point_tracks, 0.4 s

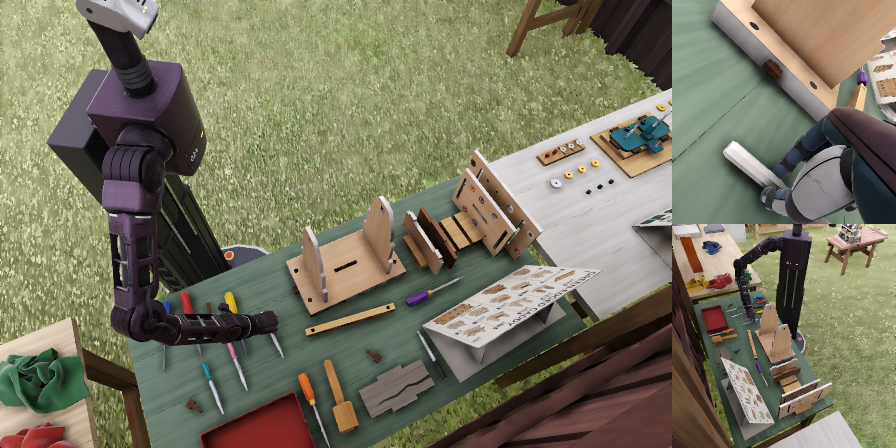R -206 310 1299, 1 48 88, 89 -40 21, 3, tips 13 28 104, 13 48 105, 6 37 53, -8 35 48, -18 34 44. Base. Camera 1300, 1 -50 -87
0: (261.1, 312.6, 1.194)
1: (264.3, 325.9, 1.297)
2: (271.1, 322.6, 1.302)
3: (0.013, 0.028, 0.104)
4: (0.013, 0.048, 0.105)
5: (0.006, 0.037, 0.053)
6: (-0.008, 0.035, 0.048)
7: (-0.018, 0.034, 0.044)
base: (0.000, 0.000, 0.000)

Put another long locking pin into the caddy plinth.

0: (259.6, 332.9, 1.166)
1: (263.1, 344.7, 1.269)
2: (269.4, 341.7, 1.273)
3: (0.014, 0.038, 0.101)
4: (0.015, 0.038, 0.102)
6: (-0.009, 0.036, 0.047)
7: (-0.018, 0.035, 0.043)
